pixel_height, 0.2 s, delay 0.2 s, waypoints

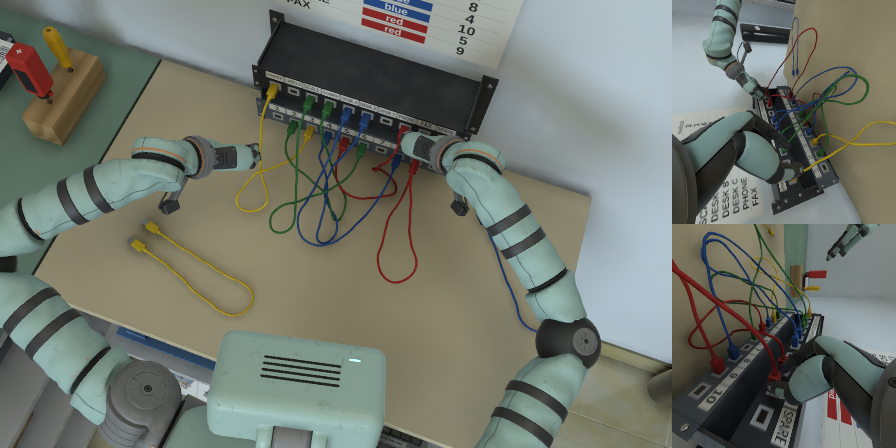R 183 1012 636, 22 73 65, -95 -1 32, 3, tips 14 28 104, 14 48 105, 6 38 53. L -129 975 587, 0 74 67, -100 0 0, 14, tips 13 -21 105, 13 -58 106, 6 -36 62. Base. Camera 1219, 3 91 42, 100 -3 0

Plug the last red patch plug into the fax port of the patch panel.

R423134205501501499497t502524490i505475487m500500500 L241150243500500500501t501499500i500501500m500500499 B500499500
